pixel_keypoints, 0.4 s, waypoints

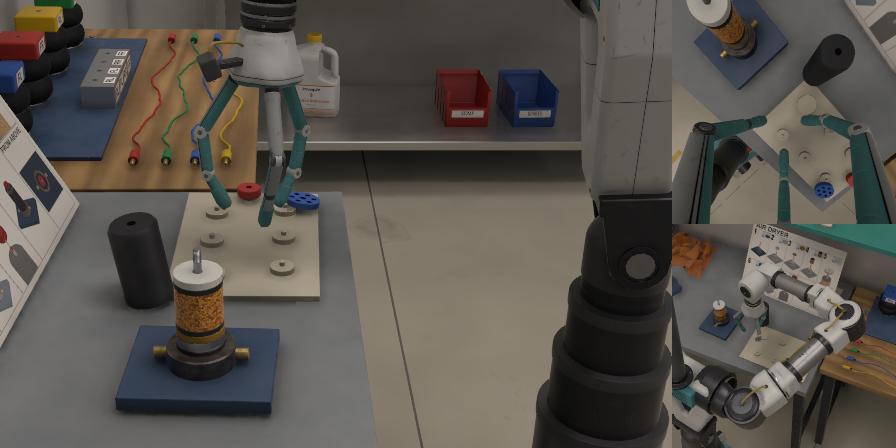R -90 -23 1146, -9 92 38, -31 -39 87, 59, tips 0 -36 200, 31 18 199, -31 18 200. Base. Camera 606, 2 -89 -45

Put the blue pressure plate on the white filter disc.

R476296653458443644468415643t500500500i500500500m500500500 B500500500
